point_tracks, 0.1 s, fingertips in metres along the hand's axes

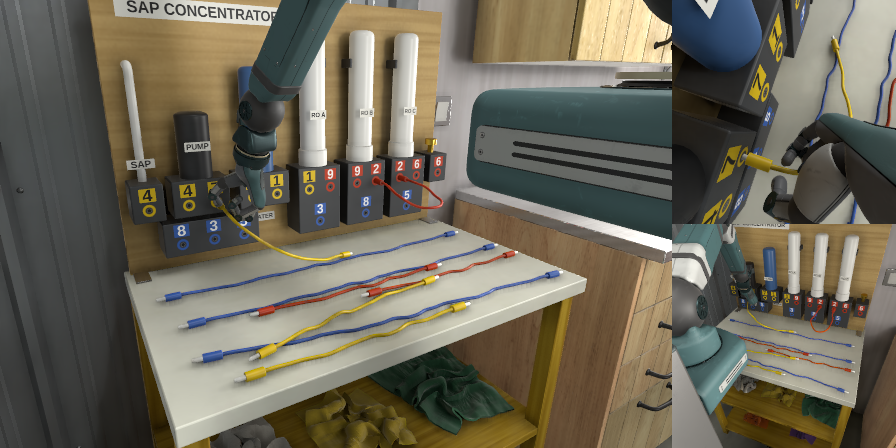R -229 -23 877, -81 51 28, 57 64 51, 8, tips 17 31 107, 18 62 108, 6 45 64. Camera 404, 1 -95 -32
0: (265.8, 178.5, 0.844)
1: (213.9, 206.5, 0.870)
2: (223.8, 215.7, 0.884)
3 thumb: (0.017, 0.031, 0.107)
4 index: (0.018, 0.062, 0.108)
5 middle: (0.006, 0.045, 0.064)

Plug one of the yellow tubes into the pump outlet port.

0: (265.6, 178.5, 0.844)
1: (213.8, 206.6, 0.870)
2: (223.7, 215.8, 0.884)
3 thumb: (0.017, 0.031, 0.106)
4 index: (0.018, 0.063, 0.108)
5 middle: (0.006, 0.044, 0.070)
